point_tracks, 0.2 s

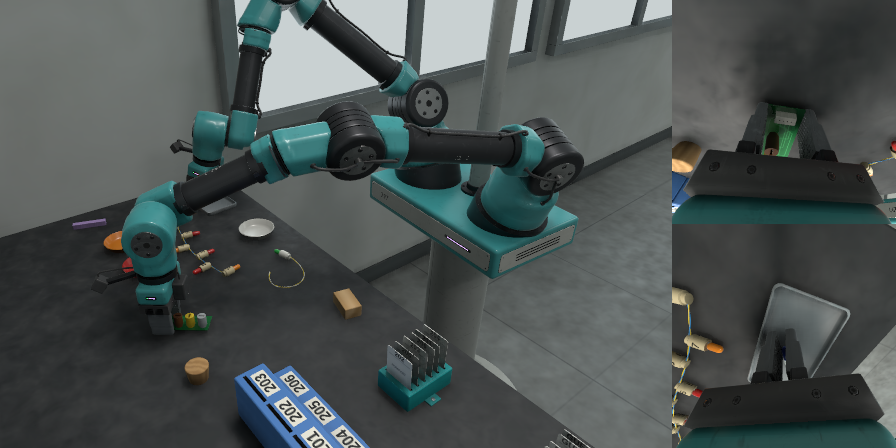R -348 -79 1445, -22 79 57, 33 -49 81, 9. L -316 178 1029, -1 86 51, 1 -51 86, 39. Camera 693, 0 -86 -51
0: (206.4, 153.3, 1.377)
1: (199.3, 195.3, 1.434)
2: (205.0, 190.5, 1.457)
10: (155.2, 265.3, 0.968)
11: (169.7, 308.2, 1.054)
12: (160.9, 328.9, 1.004)

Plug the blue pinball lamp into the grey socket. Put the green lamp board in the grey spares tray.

0: (205.4, 145.4, 1.367)
1: (198.6, 187.9, 1.424)
2: (203.8, 183.6, 1.445)
10: (153.3, 255.8, 0.958)
11: (167.3, 301.6, 1.040)
12: (160.0, 318.6, 0.998)
